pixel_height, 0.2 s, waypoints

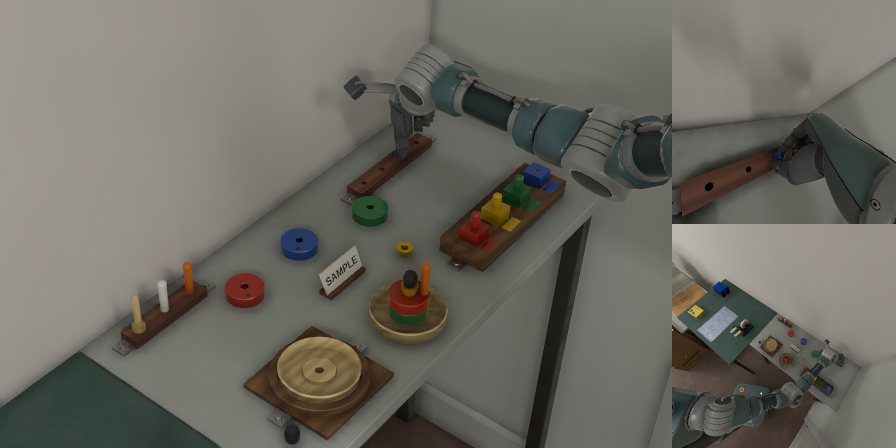R 121 1043 1483, 1 100 1, -8 -1 100, 2, tips 15 34 125, 15 60 126, 6 44 74, -10 40 66, -21 39 59. Base. Camera 1077, 1 63 78, 100 -2 0

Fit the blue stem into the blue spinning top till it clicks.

R400145034500500500498t501503499i501496499m500500497r500500497l500500498 B500499500
